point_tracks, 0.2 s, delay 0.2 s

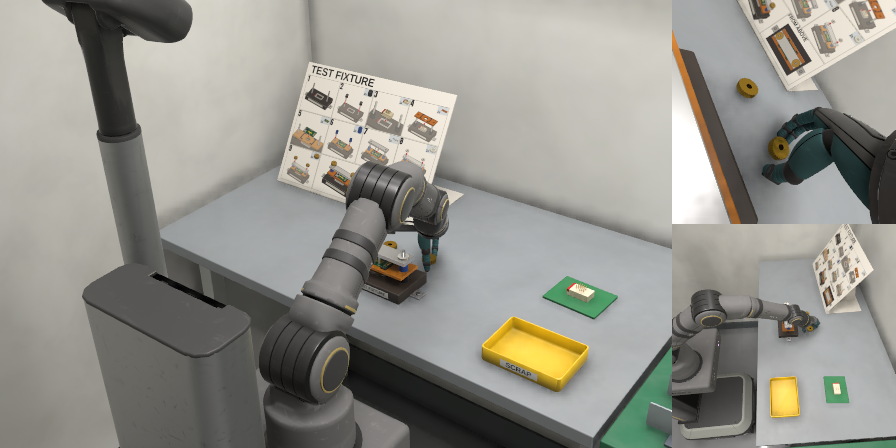R 191 72 1728, 5 86 50, 24 -50 83, 40, tips 13 13 104, 20 66 105, 5 66 105. Base. Camera 952, -5 -86 -50
0: (428.2, 207.1, 1.667)
1: (425.8, 266.1, 1.702)
2: (430.1, 250.4, 1.753)
3: (0.013, 0.013, 0.104)
4: (0.020, 0.066, 0.105)
5: (0.005, 0.066, 0.105)
base: (0.000, 0.000, 0.000)

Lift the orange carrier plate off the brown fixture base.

0: (423.9, 180.9, 1.626)
1: (420.6, 243.1, 1.657)
2: (427.0, 225.4, 1.715)
3: (0.013, 0.006, 0.104)
4: (0.020, 0.073, 0.105)
5: (0.005, 0.073, 0.105)
